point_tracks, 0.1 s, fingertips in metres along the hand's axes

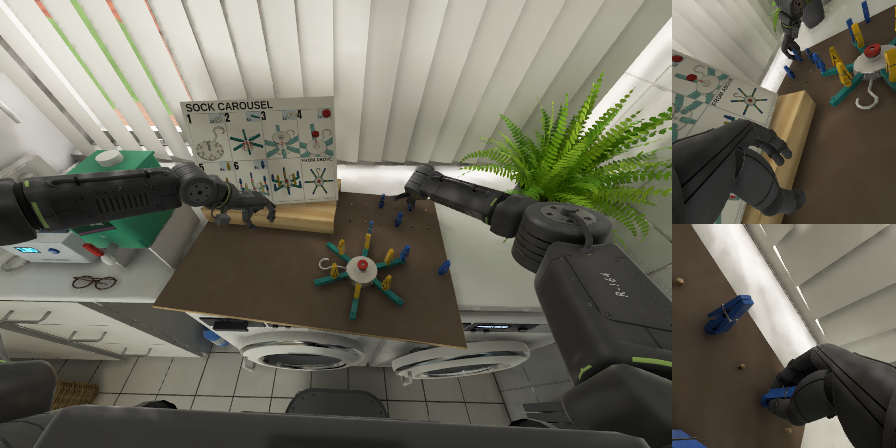R 261 -67 774, 26 63 73, 5 -77 64, 6, tips 13 30 105, 20 49 105, 6 50 105, -8 34 52, -17 34 46. L -201 -5 609, 0 65 76, -73 52 -44, 36, tips 12 -15 104, 20 -63 105, 6 -64 105, -8 -34 55, -18 -33 50. Base. Head 2 49. Camera 583, 0 -65 -76
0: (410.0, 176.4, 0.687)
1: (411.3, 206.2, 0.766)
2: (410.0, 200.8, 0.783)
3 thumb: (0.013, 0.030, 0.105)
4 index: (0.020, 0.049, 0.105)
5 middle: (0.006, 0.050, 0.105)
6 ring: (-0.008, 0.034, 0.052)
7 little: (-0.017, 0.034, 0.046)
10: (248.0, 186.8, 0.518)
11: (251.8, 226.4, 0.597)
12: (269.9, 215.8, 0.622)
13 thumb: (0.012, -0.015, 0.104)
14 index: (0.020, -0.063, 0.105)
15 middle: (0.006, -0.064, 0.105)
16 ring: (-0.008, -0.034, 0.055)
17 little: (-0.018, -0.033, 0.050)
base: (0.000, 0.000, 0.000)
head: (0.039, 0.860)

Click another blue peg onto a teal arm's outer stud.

0: (410.2, 176.3, 0.687)
1: (411.4, 205.5, 0.768)
2: (410.4, 201.4, 0.781)
3 thumb: (0.015, 0.044, 0.100)
4 index: (0.019, 0.042, 0.103)
5 middle: (0.005, 0.043, 0.102)
6 ring: (-0.008, 0.034, 0.050)
7 little: (-0.017, 0.033, 0.045)
10: (248.1, 186.8, 0.518)
11: (251.9, 226.3, 0.597)
12: (269.8, 215.9, 0.621)
13 thumb: (0.013, -0.015, 0.104)
15 middle: (0.006, -0.063, 0.105)
17 little: (-0.017, -0.033, 0.049)
